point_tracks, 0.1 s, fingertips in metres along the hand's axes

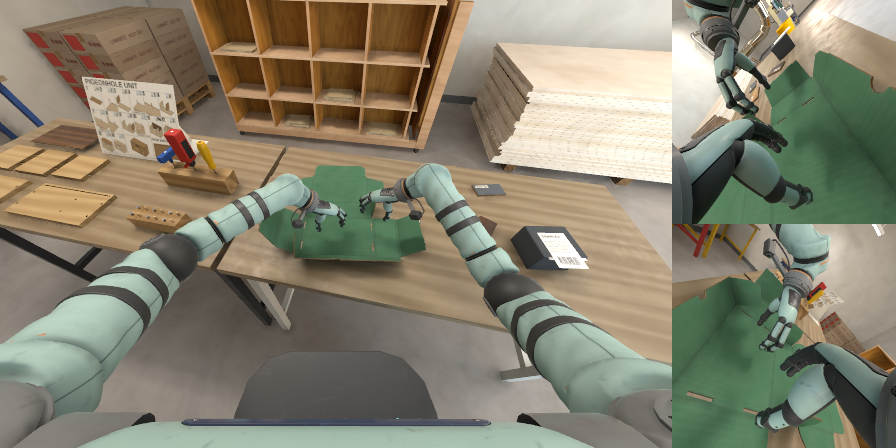R 117 -31 685, -9 58 81, -91 -38 17, 59, tips 13 4 105, 18 75 105, 3 76 105. L -17 7 710, 4 62 78, -96 24 -15, 59, tips 13 -3 104, 18 -75 105, 3 -76 105. Base. Head 0 49. Camera 608, 0 -62 -78
0: (383.7, 184.8, 0.588)
1: (385.4, 217.9, 0.678)
2: (361.1, 208.1, 0.692)
3 thumb: (0.013, 0.004, 0.105)
4 index: (0.018, 0.075, 0.105)
5 middle: (0.003, 0.076, 0.105)
10: (327.1, 198.4, 0.616)
11: (317.4, 228.2, 0.705)
12: (341.5, 222.1, 0.716)
13 thumb: (0.013, -0.003, 0.104)
14 index: (0.018, -0.075, 0.105)
15 middle: (0.003, -0.076, 0.105)
base: (0.000, 0.000, 0.000)
head: (0.001, 0.854)

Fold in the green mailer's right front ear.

0: (392.4, 181.1, 0.575)
1: (391.4, 215.5, 0.666)
2: (367.3, 204.3, 0.679)
3 thumb: (0.013, 0.003, 0.105)
4 index: (0.018, 0.074, 0.105)
10: (334.9, 205.5, 0.638)
11: (323.2, 233.5, 0.725)
12: (346.5, 227.5, 0.739)
15 middle: (0.004, -0.076, 0.105)
